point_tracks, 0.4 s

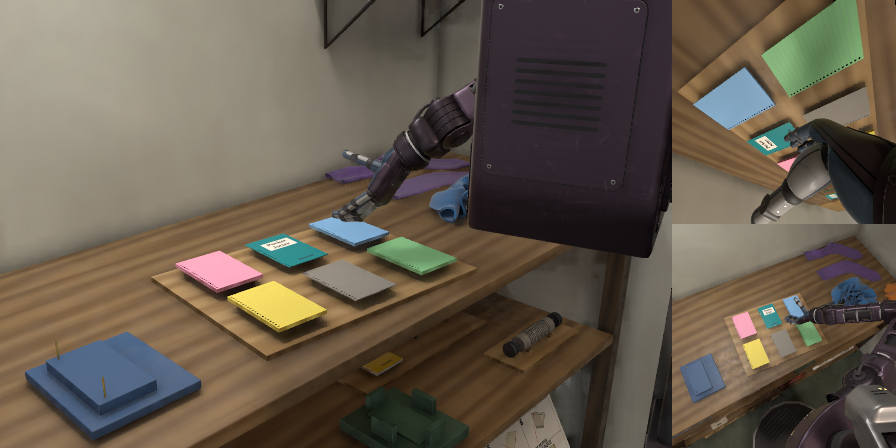R 16 -64 1167, -87 -5 48, -7 100 -3, 81, tips 13 -10 103, 18 89 104, 3 90 105, -11 90 102, -24 88 86. Base. Camera 484, 0 -94 -35
0: (412.8, 185.5, 1.109)
1: (347.0, 153.2, 1.168)
2: (342.5, 214.4, 1.165)
3: (0.013, -0.010, 0.103)
4: (0.018, 0.089, 0.104)
5: (0.003, 0.090, 0.105)
6: (-0.011, 0.090, 0.102)
7: (-0.024, 0.088, 0.086)
base: (0.000, 0.000, 0.000)

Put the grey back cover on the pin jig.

0: (390.5, 184.5, 1.075)
1: (360.3, 187.9, 1.199)
2: (339.0, 234.7, 1.146)
